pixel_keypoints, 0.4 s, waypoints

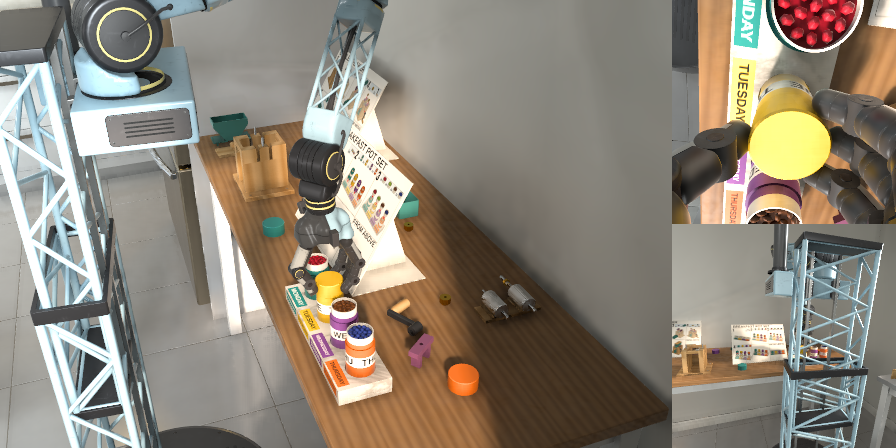R -18 119 1484, 7 86 51, 90 -27 33, 53, tips 0 -35 176, 30 28 177, 0 41 178, -30 26 176. Base. Camera 969, -3 -87 -50

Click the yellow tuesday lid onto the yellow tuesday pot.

R486517504478595505503583502t500522493i500493498m500474493r500495499 B500500500
